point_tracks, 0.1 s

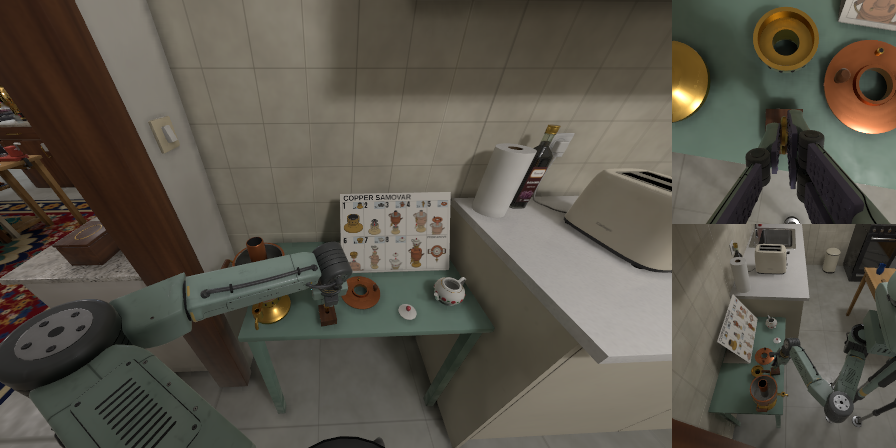R -27 217 655, -7 55 83, 98 -12 16, 6. Base. Camera 647, 0 -82 -57
0: (327.6, 283.6, 0.555)
1: (321.4, 297.9, 0.653)
2: (330.1, 296.4, 0.657)
base: (0.000, 0.000, 0.000)

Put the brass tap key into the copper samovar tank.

0: (326.5, 274.0, 0.534)
1: (321.2, 290.0, 0.632)
2: (328.3, 288.8, 0.635)
